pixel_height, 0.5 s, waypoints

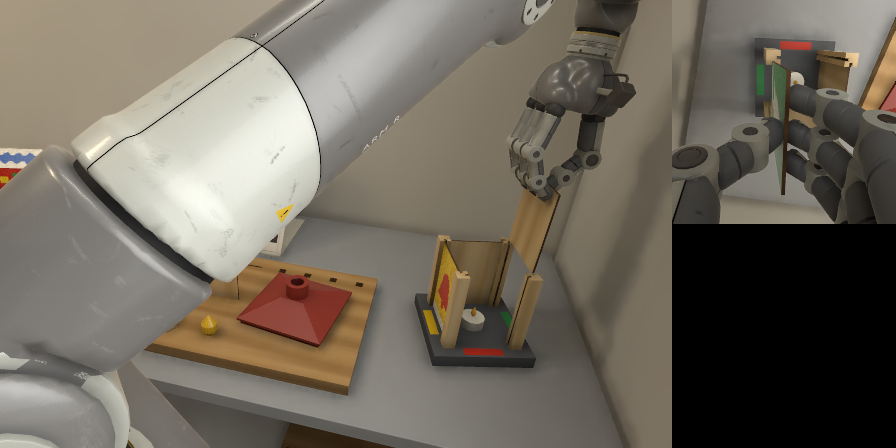R 323 237 618, -12 99 -10, -99 -12 -1, 0, tips 0 -11 175, 30 9 178, 0 9 178, -30 9 178. Camera 537, 2 46 89, 100 -5 0

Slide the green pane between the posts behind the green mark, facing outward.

R542186292t500524488i500489495m500488495r500488495
